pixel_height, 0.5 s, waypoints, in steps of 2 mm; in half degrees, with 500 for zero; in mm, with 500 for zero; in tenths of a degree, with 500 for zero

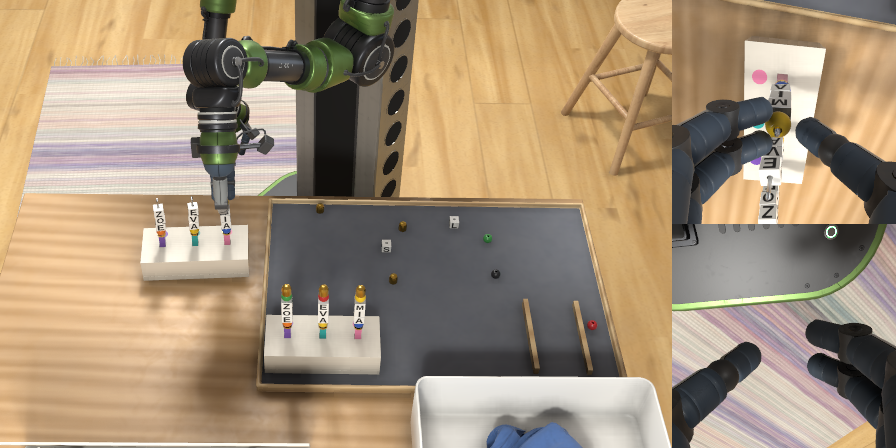R -208 1596 1721, 0 100 0, -62 0 -78, 27, tips 0 -23 145, 12 22 147, -12 22 147. L -159 1128 1108, -1 100 1, 7 1 -100, 14, tips 0 16 145, 12 -16 146, -12 -14 146. Base. Camera 2102, 2 73 68, 100 -2 0

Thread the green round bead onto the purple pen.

R234154253500500500499t500500500i500500500m500500500 L222199487500500500508t500503500i500496501m500494500 B500500500
